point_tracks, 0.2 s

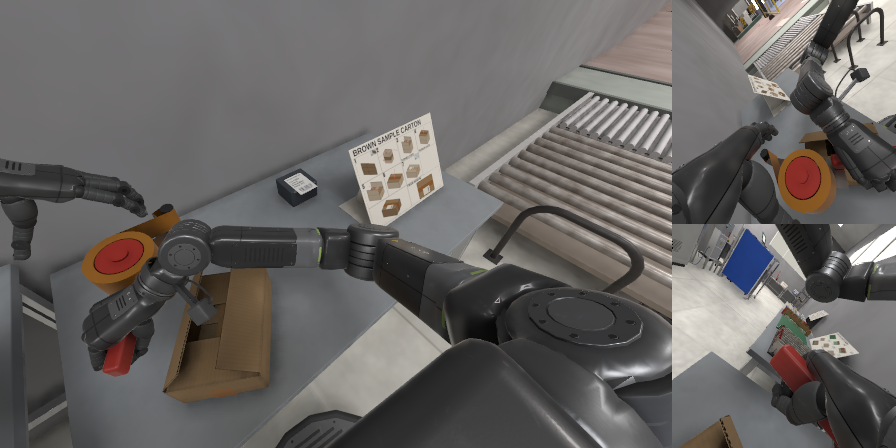R -345 217 439, -28 77 57, -71 23 -66, 0, tips 27 49 115, 21 43 95, 6 32 77, -8 26 74, -22 25 72. L -383 15 411, -1 69 72, -80 43 -42, 96, tips 15 29 114, 21 -122 114, 4 -122 115, -13 -123 111, -29 -119 91. Base. Head -32 46. Camera 700, 1 -69 -72
0: (113.1, 312.3, 0.370)
1: (134.5, 350.7, 0.445)
2: (119.6, 357.5, 0.432)
3: (0.027, 0.049, 0.115)
4: (0.021, 0.043, 0.095)
5: (0.006, 0.032, 0.077)
6: (-0.008, 0.026, 0.074)
7: (-0.022, 0.025, 0.072)
10: (23.4, 167.2, 0.324)
11: (40.8, 250.1, 0.386)
12: (130.3, 216.9, 0.435)
13: (0.015, 0.029, 0.114)
14: (0.021, -0.122, 0.114)
15: (0.004, -0.122, 0.115)
16: (-0.013, -0.123, 0.111)
17: (-0.029, -0.119, 0.091)
base: (0.000, 0.000, 0.000)
head: (-0.560, 0.803)

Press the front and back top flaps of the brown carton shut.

0: (111.2, 313.1, 0.368)
1: (133.7, 350.3, 0.445)
2: (118.8, 357.1, 0.432)
3: (0.031, 0.067, 0.105)
4: (0.020, 0.035, 0.089)
5: (0.006, 0.032, 0.071)
6: (-0.008, 0.026, 0.071)
7: (-0.022, 0.024, 0.067)
10: (22.2, 167.6, 0.324)
11: (40.3, 250.5, 0.386)
12: (129.8, 217.0, 0.435)
15: (0.004, -0.123, 0.115)
17: (-0.028, -0.119, 0.091)
base: (-0.039, 0.036, 0.072)
head: (-0.558, 0.803)
